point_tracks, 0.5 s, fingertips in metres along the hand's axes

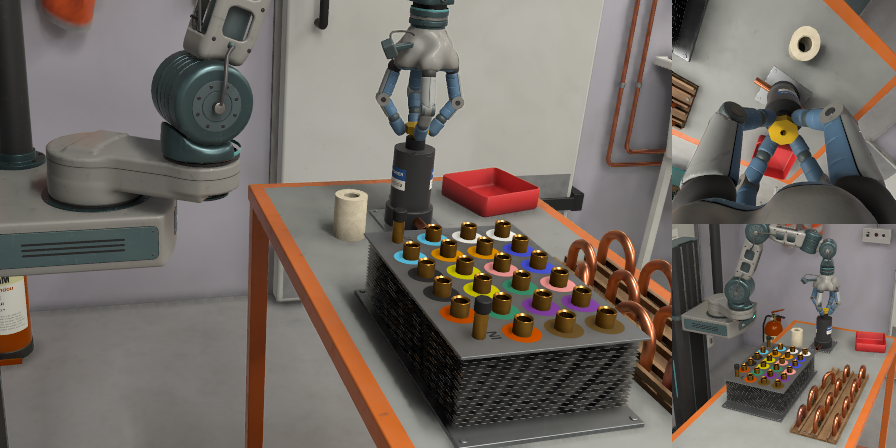R 132 -159 1361, -6 92 38, -8 -38 92, 32, tips 0 -27 156, 27 0 157, 0 24 157, -24 0 157. Base. Camera 531, 6 -92 -38
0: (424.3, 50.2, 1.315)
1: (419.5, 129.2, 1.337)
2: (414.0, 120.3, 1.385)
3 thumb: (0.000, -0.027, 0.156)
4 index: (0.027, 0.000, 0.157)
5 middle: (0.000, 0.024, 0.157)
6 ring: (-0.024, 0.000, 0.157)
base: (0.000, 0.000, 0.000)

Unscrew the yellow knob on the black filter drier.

0: (422.5, 50.1, 1.315)
1: (426.2, 126.3, 1.355)
2: (404.0, 123.0, 1.365)
3 thumb: (0.000, -0.011, 0.149)
4 index: (0.001, 0.000, 0.144)
5 middle: (0.000, -0.001, 0.143)
6 ring: (0.000, 0.000, 0.143)
